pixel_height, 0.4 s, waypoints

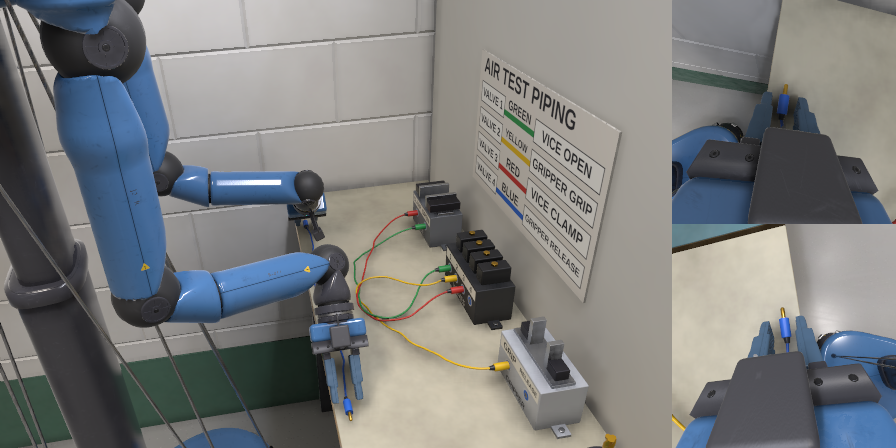R -19 742 692, 11 74 -66, -99 0 -16, 30. L -118 741 1299, -11 74 66, 99 0 17, 30. Base. Camera 770, -3 51 86, 100 5 0

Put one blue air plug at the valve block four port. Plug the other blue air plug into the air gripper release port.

R346396020500500500500 L305221020500501500500 B500500500
